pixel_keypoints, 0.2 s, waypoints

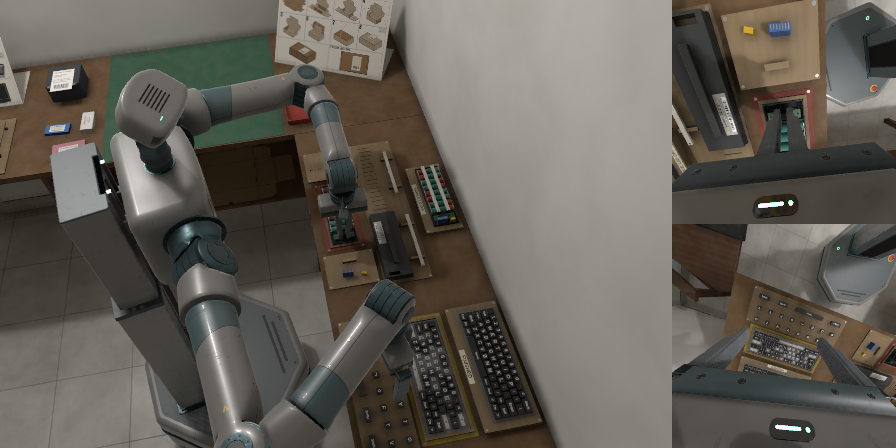R 102 294 1202, 3 60 80, -37 -73 57, 128. L 23 28 1682, 4 60 80, -98 16 -8, 11. Base. Camera 2191, -4 -60 -80

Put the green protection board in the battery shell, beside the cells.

R550671500563757500533664500 L506474499501514499513511500 B500500500
